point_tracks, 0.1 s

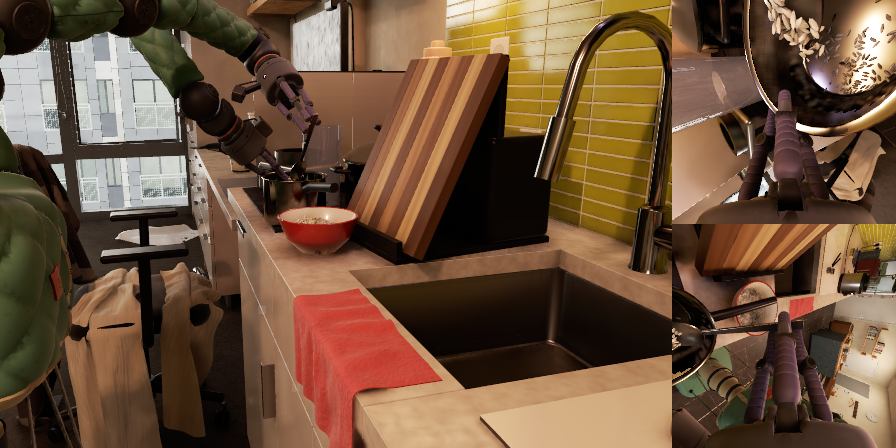R -53 -195 1071, 50 73 -47, 61 -68 -41, 20. L -119 -103 1248, 61 56 56, -11 76 -64, 14. Camera 1205, 0 -97 -24
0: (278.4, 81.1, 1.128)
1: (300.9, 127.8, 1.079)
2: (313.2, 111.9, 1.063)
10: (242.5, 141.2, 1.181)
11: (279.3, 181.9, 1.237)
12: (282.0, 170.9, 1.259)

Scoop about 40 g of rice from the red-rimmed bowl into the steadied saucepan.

0: (274.8, 82.7, 1.144)
1: (303.5, 118.4, 1.083)
2: (309.3, 109.6, 1.076)
10: (243.2, 141.9, 1.181)
11: (280.0, 181.2, 1.240)
12: (282.2, 172.3, 1.258)
